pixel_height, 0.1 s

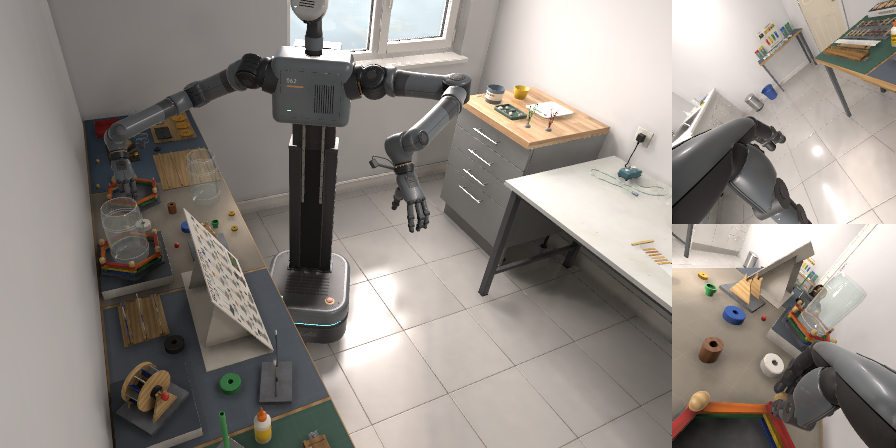R -716 1057 1515, 3 100 -5, 38 -6 -92, 9, tips 17 34 124, 24 58 125, 6 60 125, -14 43 57. L 263 872 1197, 1 100 0, -45 0 90, 96, tips 17 13 122, 29 -106 123, 6 -107 125, -18 -107 121. Base. Camera 1143, 3 61 80, 100 -6 0

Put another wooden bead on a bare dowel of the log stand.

R131194084500500500491t501508498i500496499m500497499r500500501 L404216271
